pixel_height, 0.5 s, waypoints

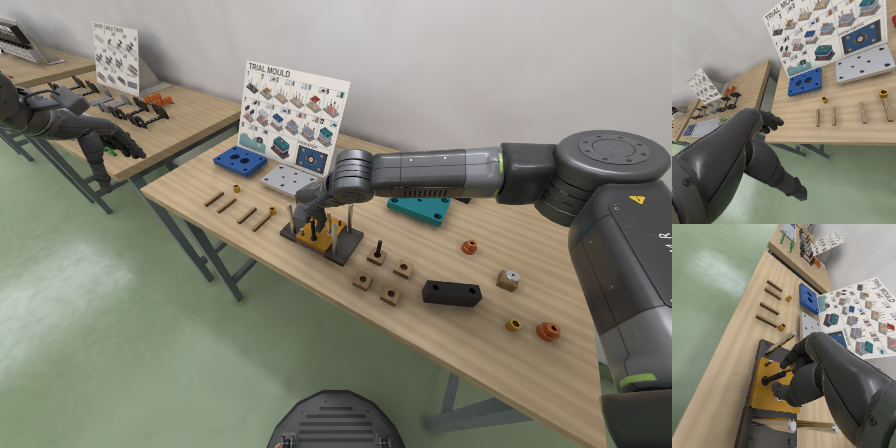R -55 441 401, -1 100 4, -70 -4 72, 12, tips 15 27 124, 15 66 125, 7 43 74, -10 41 66, -22 40 59. L -438 303 426, 0 100 0, 1 0 -100, 96, tips 15 12 123, 21 -106 124, 4 -106 125, -13 -107 122, -28 -104 102. Base. Head 0 46. Camera 527, 0 74 67, 100 0 0

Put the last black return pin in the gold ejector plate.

R320208142500500500502t501499500i500501500m500500501r500500500l501499501 L122168224 B500500500
